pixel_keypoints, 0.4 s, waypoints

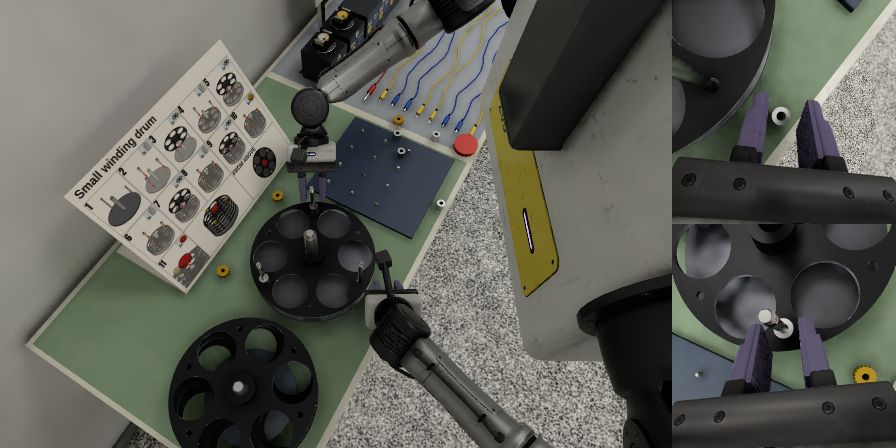R -47 -61 914, 2 95 32, -100 2 0, 27. L 99 131 866, 0 -24 97, 100 -2 0, 28. Base. Camera 880, -1 -46 -89

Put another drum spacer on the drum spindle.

R469319553481406551456403553 L557642536553600531544601531 B500500500
